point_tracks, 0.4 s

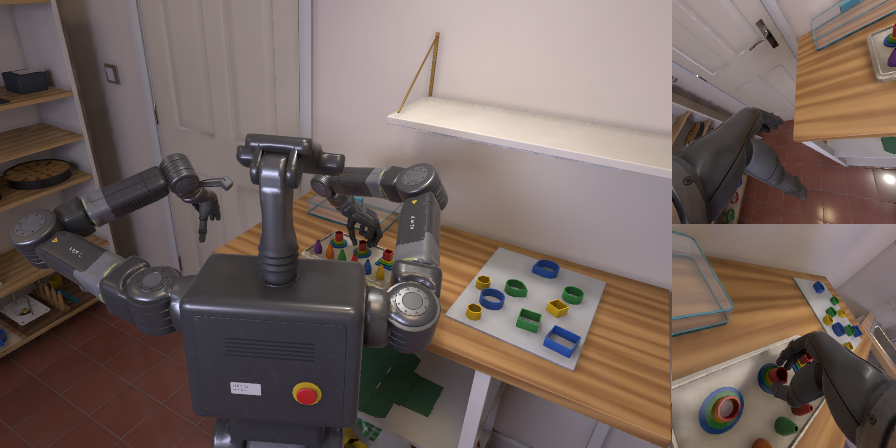R 77 50 1362, -2 88 48, 100 3 -1, 27, tips 14 25 124, 23 66 126, 6 67 125, -10 43 57, -22 41 51. L -335 7 1252, -2 87 49, -8 48 -87, 96, tips 15 12 123, 21 -106 124, 4 -106 125, -13 -107 122, -28 -104 102. Base. Camera 758, 2 -87 -49
0: (364.0, 203.1, 1.304)
1: (353.8, 240.2, 1.362)
2: (370.0, 240.7, 1.362)
3: (0.014, 0.025, 0.124)
4: (0.023, 0.066, 0.126)
5: (0.006, 0.067, 0.125)
6: (-0.010, 0.043, 0.057)
7: (-0.022, 0.041, 0.051)
10: (203.3, 184.3, 1.194)
11: (201.3, 236.8, 1.202)
12: (214.9, 215.4, 1.303)
13: (0.015, 0.012, 0.123)
14: (0.021, -0.106, 0.124)
15: (0.004, -0.106, 0.125)
16: (-0.013, -0.107, 0.122)
17: (-0.028, -0.104, 0.102)
base: (0.000, 0.000, 0.000)

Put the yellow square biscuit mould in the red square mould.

0: (372.2, 193.7, 1.279)
1: (355.3, 231.9, 1.336)
2: (383.8, 232.4, 1.337)
3: (0.015, 0.008, 0.124)
4: (0.023, 0.084, 0.126)
5: (0.006, 0.085, 0.125)
6: (-0.010, 0.042, 0.064)
7: (-0.021, 0.040, 0.056)
